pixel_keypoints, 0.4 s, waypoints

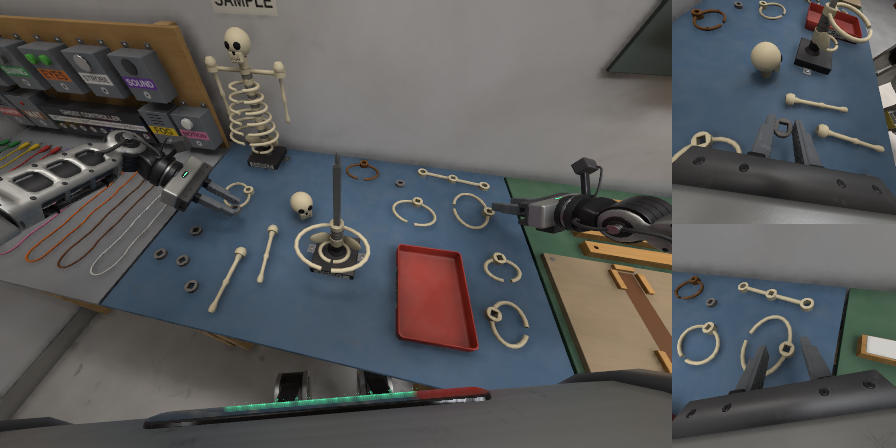R 419 -48 548, -21 -20 96, 96 -22 17, 45. L -246 -43 527, 76 46 46, -12 79 -60, 25. Base. Head -4 53. Camera 471, 0 -60 -80

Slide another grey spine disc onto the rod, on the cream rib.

R727480500 L352369247416437283421426260 B500500500 E500500
